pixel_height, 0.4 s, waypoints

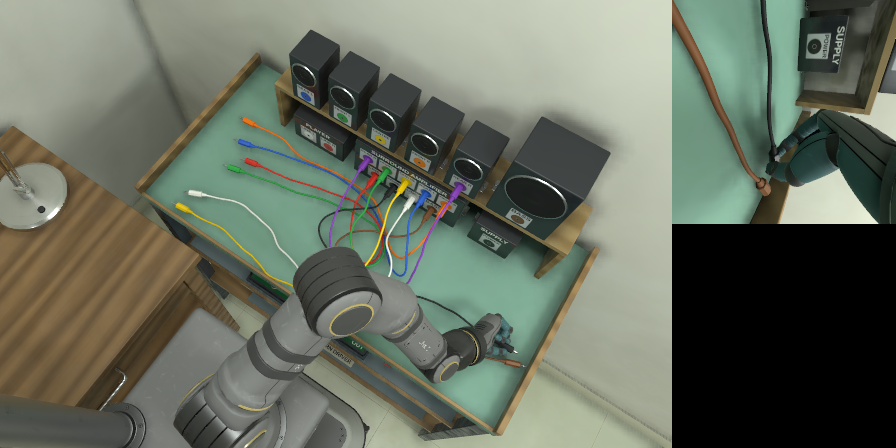R 321 1044 186, 63 72 -28, 45 -5 89, 3, tips 13 27 104, 14 48 105, 6 37 56. Base. Camera 1062, 0 92 38, 100 0 0

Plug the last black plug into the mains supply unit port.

R499330048500461501497t501506498i501495498m500500500 B500500500
